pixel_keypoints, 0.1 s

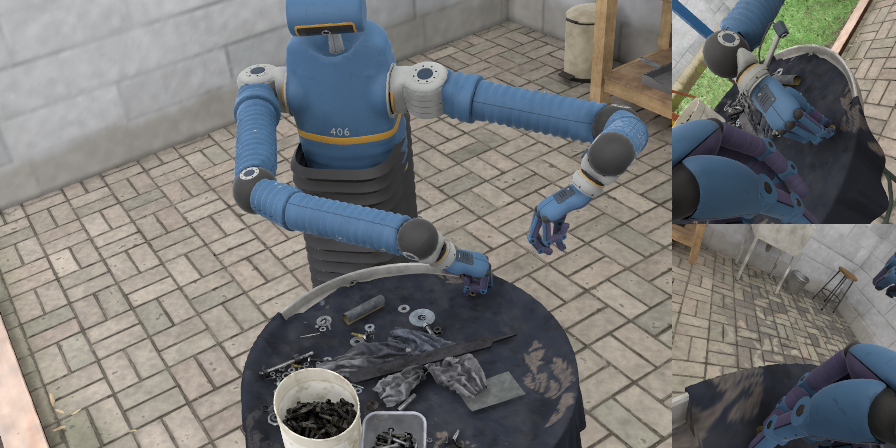R 308 150 1772, 19 66 72, 98 -11 -16, 0, tips 16 28 144, 15 51 142, 6 36 79, -9 33 64. L 462 45 1652, 12 81 57, 98 -18 4, 15, tips 15 -27 144, 24 -56 142, 6 -57 142, -9 -31 71. Camera 1191, -13 -81 -57

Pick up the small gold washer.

R630547500632598500638596501t499504500i501497498m500500496r500500500 L718460500726528500707534500t500500500i500500500m500500500r500500500
